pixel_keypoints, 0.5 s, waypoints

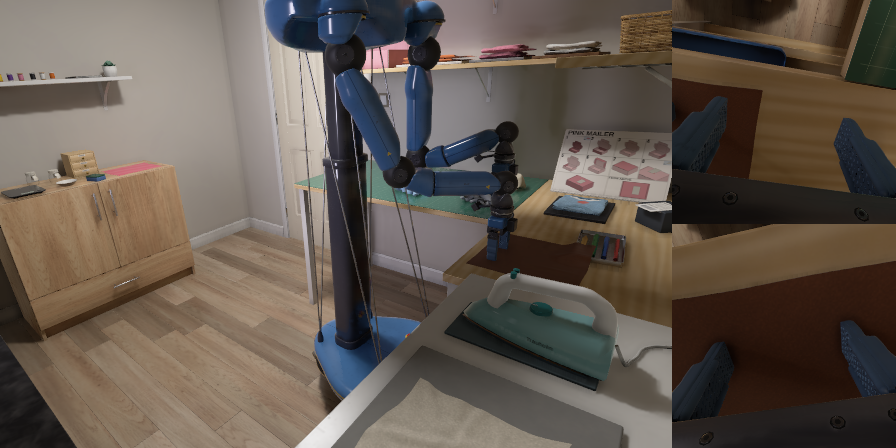R 520 85 1276, 6 93 36, 65 -31 70, 94. L 594 -103 1431, 6 93 36, 65 -31 69, 94. Base. Camera 1380, -6 -93 -36

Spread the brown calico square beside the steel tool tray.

R653487504643549504656530504 L666407500 B500500500
